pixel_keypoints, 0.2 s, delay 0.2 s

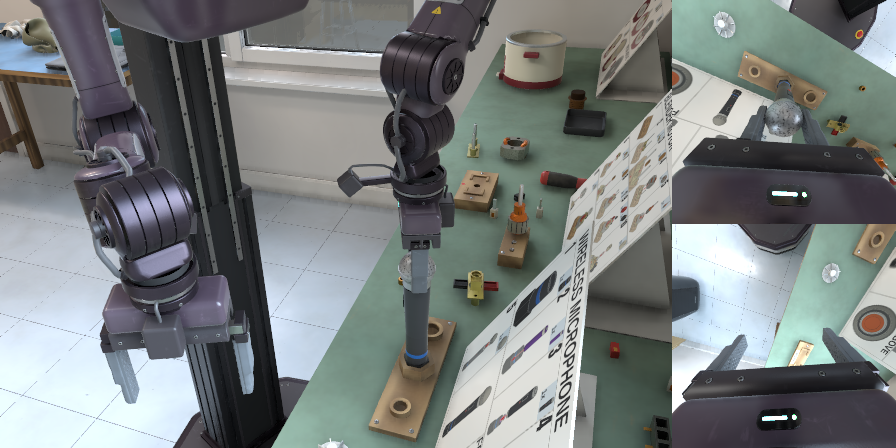R -153 166 666, 6 85 53, 100 -8 1, 110. L 111 64 873, 6 85 52, 3 -53 85, 48. Base. Camera 1491, -6 -85 -52

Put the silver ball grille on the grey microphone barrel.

R330601500291744500415729500 L582455500578544505583595495 B500500500
